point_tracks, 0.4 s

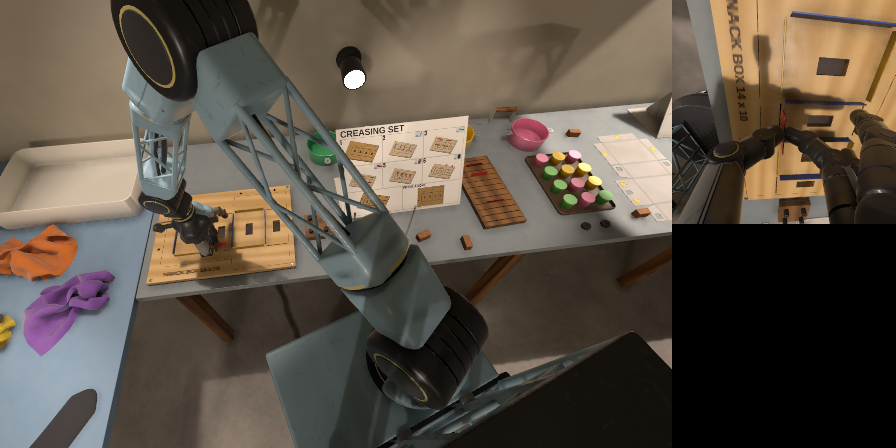R -371 55 987, 8 46 88, -15 -87 47, 0, tips 0 -11 175, 30 95 176, 0 9 177, -30 94 176. Base. Head -25 56. Camera 922, 0 -55 -83
0: (194.2, 222.9, 0.881)
1: (212.4, 244.2, 0.982)
2: (212.6, 238.3, 0.991)
3: (0.000, -0.011, 0.175)
4: (0.030, 0.095, 0.176)
5: (0.000, 0.009, 0.177)
6: (-0.030, 0.094, 0.176)
base: (0.000, 0.000, 0.000)
head: (-0.437, 0.983)

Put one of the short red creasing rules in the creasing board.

0: (195.1, 223.7, 0.885)
1: (213.0, 244.8, 0.987)
2: (213.2, 238.9, 0.996)
3: (0.000, 0.000, 0.171)
4: (0.030, 0.095, 0.177)
5: (0.000, -0.008, 0.170)
